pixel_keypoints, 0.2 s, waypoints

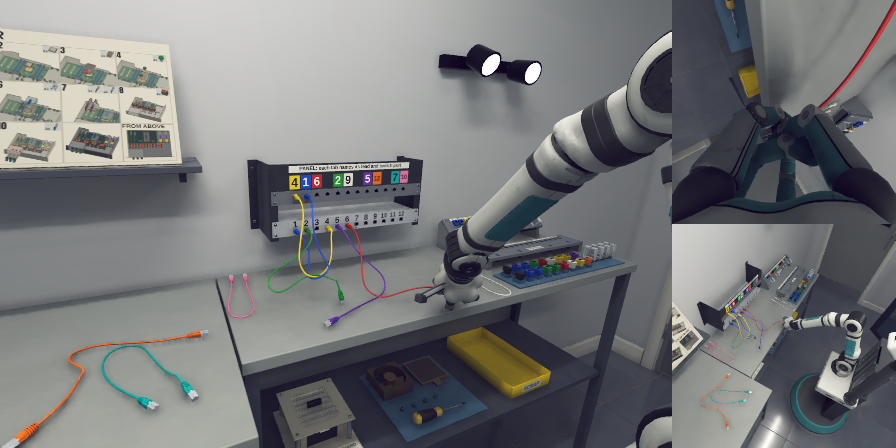R 295 185 880, 18 54 82, 48 -77 41, 13, tips 0 4 135, -14 5 115, 8 18 142, -6 20 141, 21 7 89. Base. Camera 1308, 2 -96 -27

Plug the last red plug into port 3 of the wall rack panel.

R620564506613606502615596498t500515486i496501493m497486493r503485492l499499504
